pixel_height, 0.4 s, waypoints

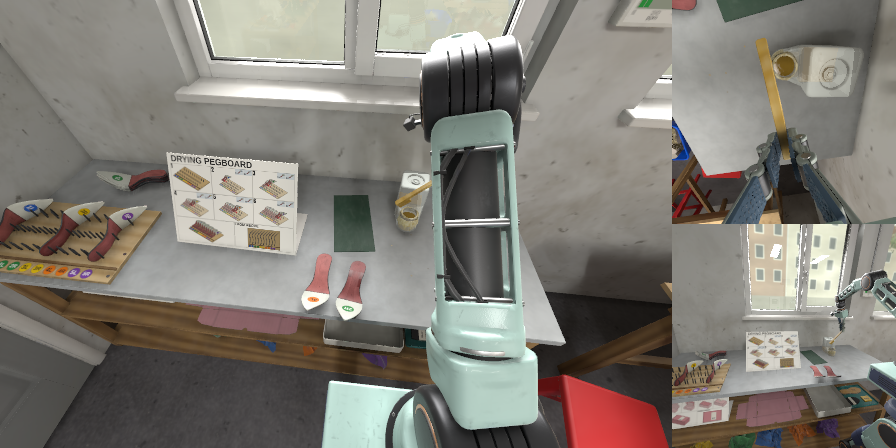R 308 490 627, 28 96 1, -3 0 100, 13. Base. Head 6 49. Camera 762, 0 75 66, 100 0 0

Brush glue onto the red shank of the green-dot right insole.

R439167274501500466496 B500500500 E499500
